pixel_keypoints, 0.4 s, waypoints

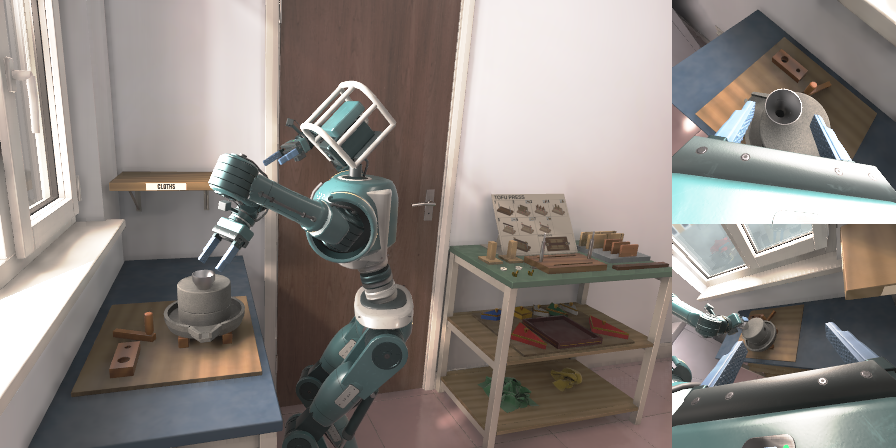R -211 -214 1551, -71 56 -43, -56 -7 83, 110. L -326 101 1192, -51 81 -28, -71 -21 67, 78. Base. Camera 624, 4 -97 -24

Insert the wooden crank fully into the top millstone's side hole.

R464380500 L402497497371547489381556510 B500500500
